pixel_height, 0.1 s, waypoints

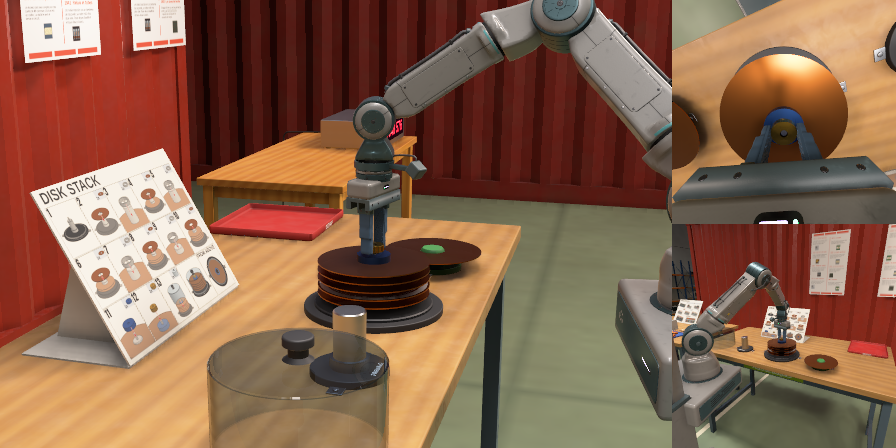R 65 427 1561, 0 100 0, -53 0 -85, 35. Base. Camera 547, 0 24 97, 100 0 0

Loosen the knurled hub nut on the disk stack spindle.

R372243121499500500510 B500500500
